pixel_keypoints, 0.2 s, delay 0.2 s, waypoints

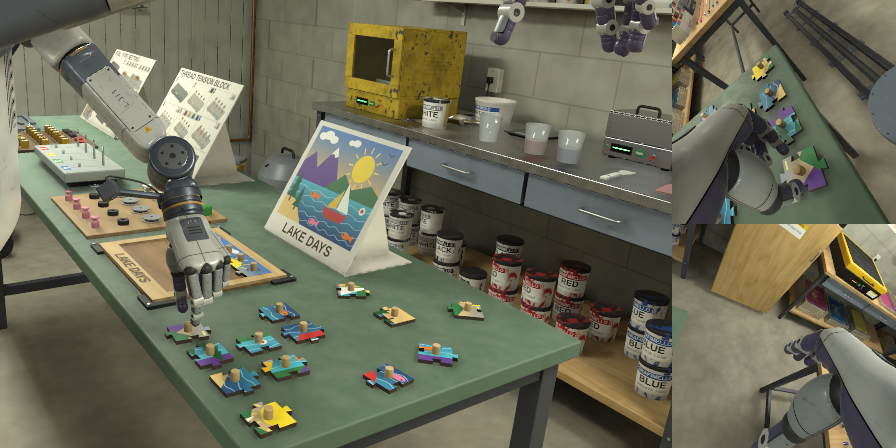R 204 -172 606, -7 95 31, 96 -1 27, 96, tips 15 -12 123, 21 106 124, 4 106 125, -13 107 122, -28 104 102. L -216 127 979, -7 95 31, -57 -29 77, 17, tips 15 -24 124, 15 -70 125, 6 -43 74, -10 -40 66, -21 -39 60. Camera 478, 7 -95 -31

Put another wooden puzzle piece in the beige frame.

R746084500 L353512501349621498358634502t500500500i500500500m500500500r500499499l500500500
